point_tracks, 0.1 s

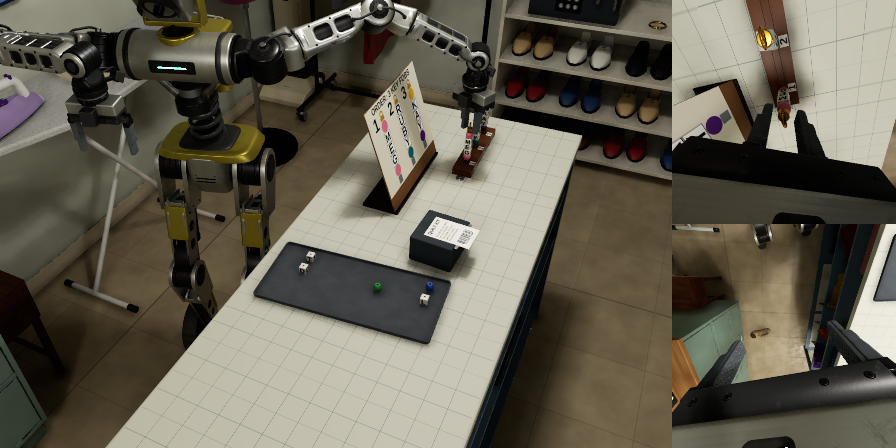R -507 -172 1450, 4 77 64, 98 9 -16, 110. L 374 -271 1812, 4 77 64, 62 48 -62, 30. Base. Camera 1113, -4 -77 -64
0: (92.6, 97.7, 1.373)
1: (80.7, 143.6, 1.461)
2: (134.7, 147.7, 1.439)
10: (473.7, 86.6, 1.735)
11: (476.2, 129.0, 1.796)
12: (462.7, 121.9, 1.827)
base: (0.000, 0.000, 0.000)

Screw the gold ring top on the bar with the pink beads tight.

0: (92.5, 97.6, 1.373)
1: (80.6, 143.5, 1.461)
2: (134.6, 147.6, 1.439)
10: (473.6, 86.6, 1.735)
11: (478.3, 127.3, 1.803)
12: (460.7, 123.7, 1.821)
